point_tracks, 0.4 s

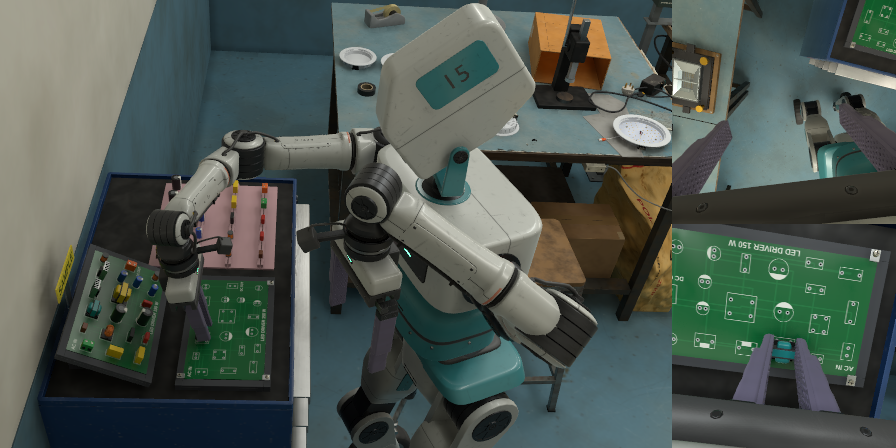R -255 201 1530, 13 75 65, 2 65 -76, 25. L 30 156 1177, -7 76 65, -40 -62 68, 128. Base. Camera 1202, 7 -76 -65
0: (187.5, 283.5, 1.452)
1: (204.1, 318.4, 1.547)
2: (201.8, 335.9, 1.513)
10: (362.8, 270.1, 1.099)
11: (335.5, 294.4, 1.227)
12: (377.4, 365.0, 1.127)
base: (0.000, 0.000, 0.000)

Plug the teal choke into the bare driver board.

0: (188.1, 287.5, 1.459)
1: (204.0, 326.8, 1.544)
2: (202.9, 334.6, 1.529)
